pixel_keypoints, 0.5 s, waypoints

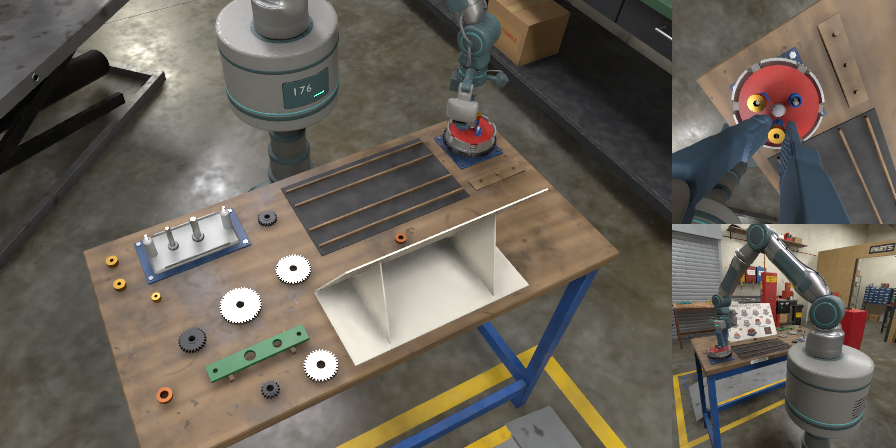R 317 -253 1509, 2 64 77, -32 73 -60, 18. Base. Camera 1084, -1 -64 -77

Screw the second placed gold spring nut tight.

R632289500627338503623358497 B500500500
